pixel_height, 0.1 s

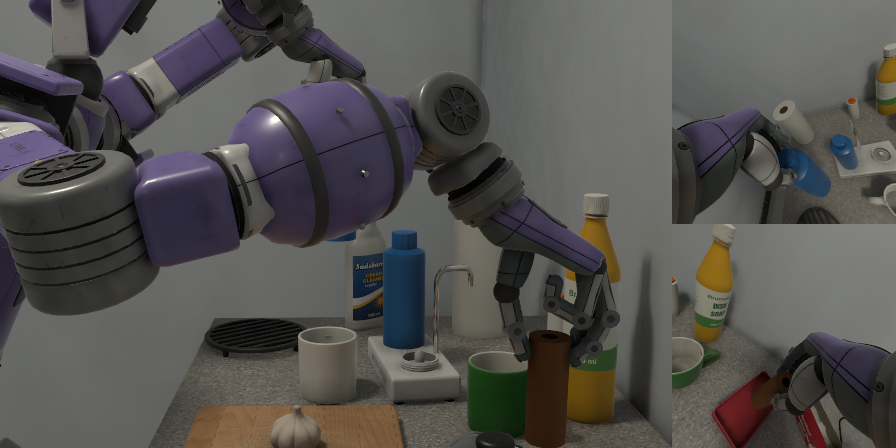R 184 225 679, 0 100 0, 100 0 -2, 27, tips 15 25 124, 23 67 125, 6 67 126, -10 43 56. L 1 60 1098, -1 100 0, -88 -1 -48, 24, tips 16 -26 124, 24 -66 126, 6 -65 125, -10 -43 55. Base. Camera 371, 0 17 99, 100 1 0

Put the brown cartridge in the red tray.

R548361132500500500485t503530489i498485495m499485493r500500500 L336129312500500500485t502478493i497515495m500508497r500501501
